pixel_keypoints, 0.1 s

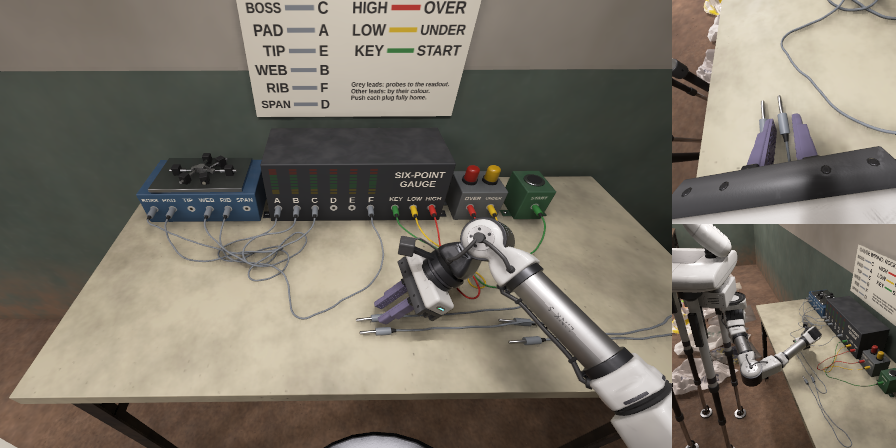R 90 161 595, -65 61 45, -13 -68 72, 22. Base. Head 20 44. Camera 1355, 0 -72 -69

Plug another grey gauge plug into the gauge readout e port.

R595583512548647512543618511 B500500500
